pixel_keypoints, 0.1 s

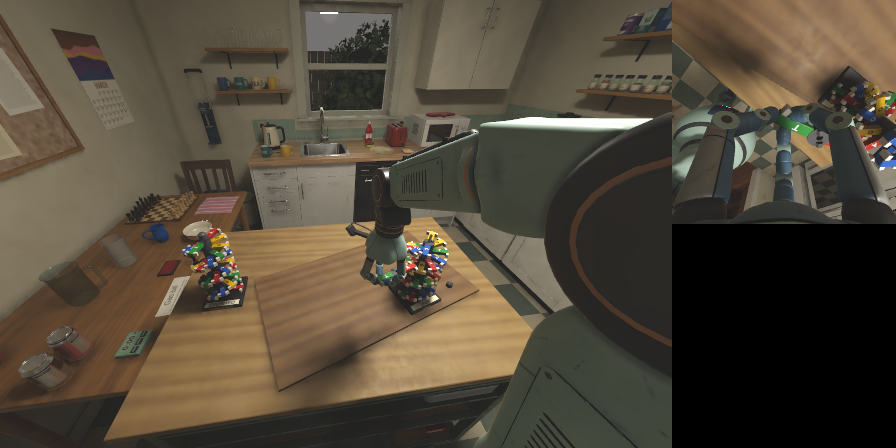R 111 136 561, 0 82 58, 89 -26 37, 14, tips 0 -15 144, 13 7 144, -13 7 144. Base. Head -25 35. Camera 1573, 0 -82 -57

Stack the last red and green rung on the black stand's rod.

R566491475556555480560549477t500517490i476487483m524486482 B500500500 E501500
